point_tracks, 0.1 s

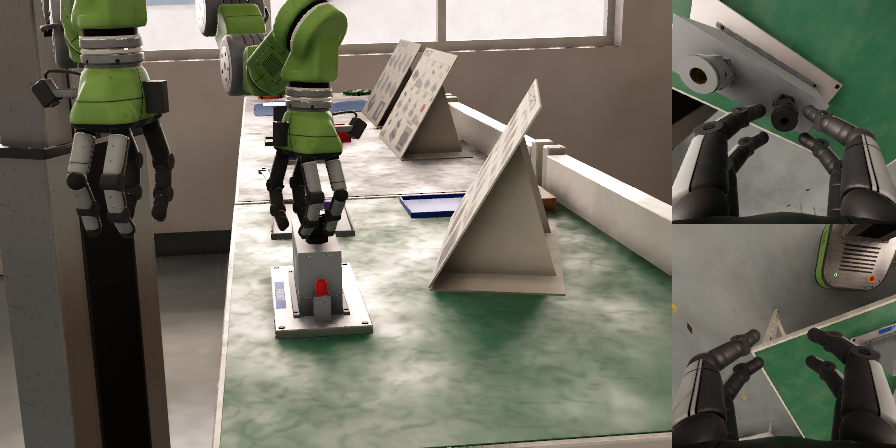R -212 -10 899, 3 97 25, 26 -25 93, 52, tips 18 -34 147, 18 34 146, -18 34 147, -18 -33 146. L -40 -2 1174, -3 98 21, 56 19 -81, 40, tips 19 28 146, 18 -28 146, -18 -26 146, -18 26 146. Base. Camera 412, -3 -97 -24
0: (115.1, 94.3, 0.869)
1: (107.9, 222.2, 0.865)
2: (142.3, 205.2, 0.932)
3: (0.018, -0.034, 0.147)
4: (0.018, 0.034, 0.146)
5: (-0.018, 0.034, 0.147)
6: (-0.018, -0.033, 0.146)
10: (306.8, 130.8, 1.149)
11: (317.0, 225.9, 1.150)
12: (292.7, 217.1, 1.199)
13: (0.019, 0.028, 0.146)
14: (0.018, -0.028, 0.146)
15: (-0.018, -0.026, 0.146)
16: (-0.018, 0.026, 0.146)
base: (0.000, 0.000, 0.000)

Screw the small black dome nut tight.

0: (115.1, 94.4, 0.869)
1: (107.9, 222.3, 0.865)
2: (142.3, 205.3, 0.932)
4: (0.018, 0.034, 0.147)
6: (-0.018, -0.034, 0.146)
10: (308.2, 130.8, 1.146)
11: (328.4, 224.4, 1.154)
12: (288.8, 220.1, 1.183)
14: (0.018, -0.029, 0.146)
15: (-0.018, -0.028, 0.146)
16: (-0.018, 0.028, 0.147)
